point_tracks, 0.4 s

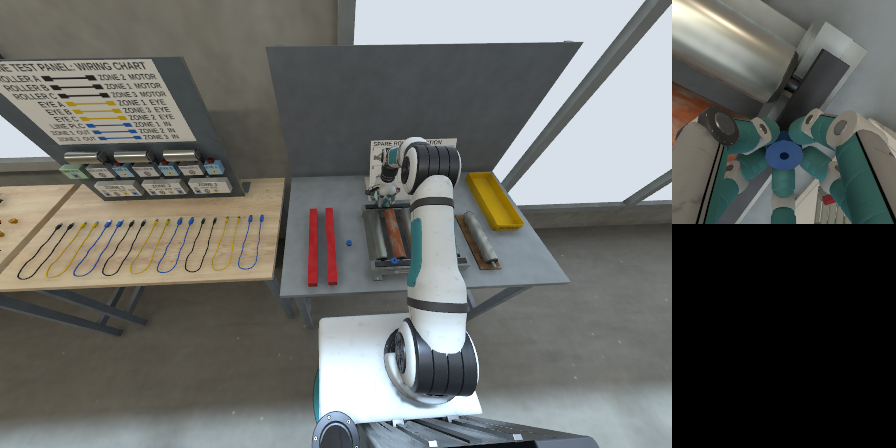R 214 -102 1053, 0 59 80, 36 -75 56, 23, tips 0 -20 146, 18 -6 146, 11 16 146, -12 15 146, -18 -6 146. Base. Camera 886, 0 -60 -80
0: (385.1, 182.4, 0.957)
1: (379.3, 204.5, 1.042)
2: (381.5, 198.1, 1.065)
3: (0.000, -0.020, 0.146)
4: (0.018, -0.006, 0.146)
5: (0.011, 0.016, 0.146)
6: (-0.012, 0.015, 0.146)
7: (-0.018, -0.006, 0.146)
base: (0.000, 0.000, 0.000)

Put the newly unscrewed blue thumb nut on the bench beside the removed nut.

0: (385.1, 182.0, 0.957)
1: (382.1, 202.9, 1.046)
2: (378.7, 199.2, 1.060)
3: (0.000, -0.009, 0.140)
4: (0.002, -0.002, 0.136)
5: (0.002, 0.003, 0.137)
6: (-0.001, 0.002, 0.137)
7: (-0.003, -0.001, 0.137)
